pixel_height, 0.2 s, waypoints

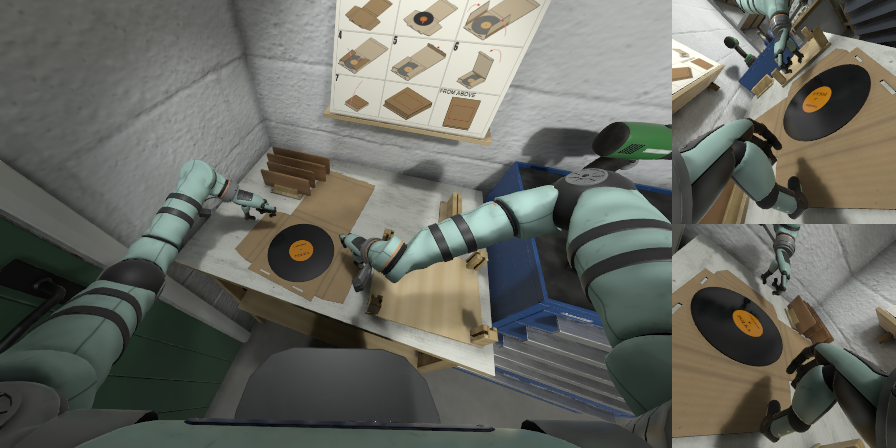R 39 548 302, -7 99 12, -51 -14 85, 27, tips 13 12 91, 13 67 91, 5 37 63. L -226 549 433, 13 99 0, -99 13 -7, 27, tips 14 -12 90, 13 -67 92, 5 -37 62. Base. Head 1 49. Camera 593, 0 80 60, 100 0 0

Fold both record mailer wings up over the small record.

R352256044500500500499t500500500i500500500m500500499 L261216044500500500499t500499500i500500500m500500500 B500500500
